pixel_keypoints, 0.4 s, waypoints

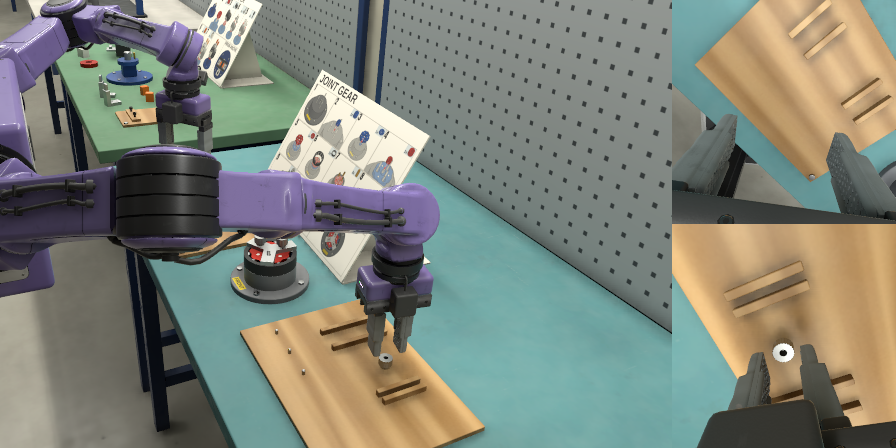R 74 171 913, -6 88 48, -96 9 -27, 29. L -296 -138 1248, -6 87 48, 92 23 -32, 76. Base. Camera 1490, 6 -87 -48

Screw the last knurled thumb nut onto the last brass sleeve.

R557592513564690512533697512 L347307500 B500500500
